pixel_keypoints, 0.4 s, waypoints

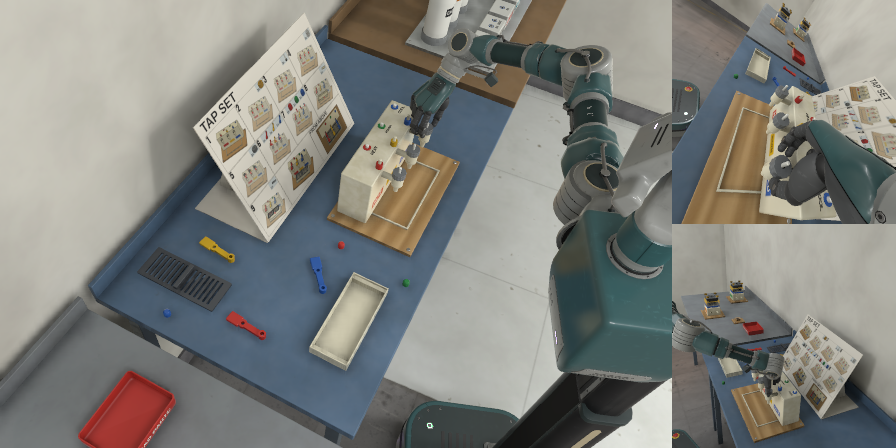R 237 -251 1530, -6 59 80, -73 52 -44, 39, tips 15 20 124, 23 74 125, 7 74 125, -10 40 65, -21 39 59. Base. Camera 2042, 7 -59 -80

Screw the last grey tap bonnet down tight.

R599301500587341504592368496t500500500i500500500m500500500r500501500l500500500 B500500499
